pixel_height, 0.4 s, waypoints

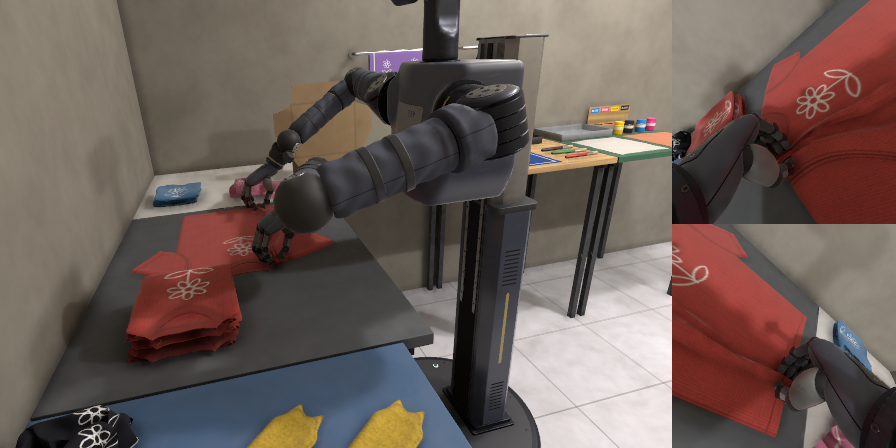R -262 443 1272, -4 100 -1, -96 -4 -26, 14, tips 16 36 122, 21 64 124, 4 67 124, -12 64 122, -28 66 109. L -165 443 912, -3 100 -1, 96 3 27, 16, tips 16 -34 122, 21 -64 124, 4 -67 124, -12 -64 122, -28 -66 109. Base. Camera 457, -2 38 93, 100 5 0

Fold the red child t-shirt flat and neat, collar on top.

R259206010500500499520t499485503i500508502m500505502r500508500l500508500 L275255011500500499517t500512503i500492502m500495501r500491500l500492501 B500500500
